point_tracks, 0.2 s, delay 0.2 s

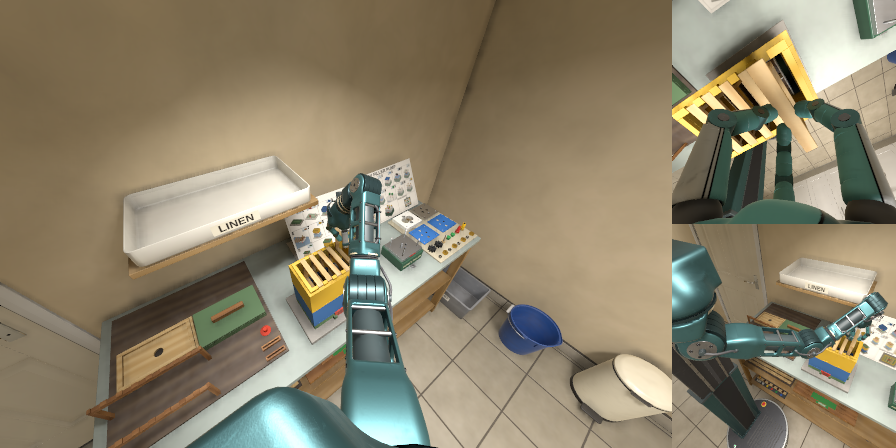R 28 53 760, 7 70 71, 90 25 -34, 19, tips 0 -16 150, 19 11 153, -14 8 150. Base. Head 55 42. Camera 1741, 0 -74 -67
0: (341.4, 212.8, 0.674)
1: (338.0, 237.0, 0.766)
2: (348.7, 240.2, 0.753)
3: (0.000, -0.016, 0.150)
4: (0.019, 0.011, 0.153)
5: (-0.014, 0.008, 0.150)
base: (0.000, 0.000, 0.000)
head: (0.959, 0.732)

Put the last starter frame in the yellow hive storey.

0: (341.0, 225.8, 0.709)
1: (339.7, 248.0, 0.799)
2: (346.1, 250.1, 0.790)
3: (0.000, -0.012, 0.148)
4: (0.007, 0.004, 0.147)
5: (-0.007, 0.004, 0.147)
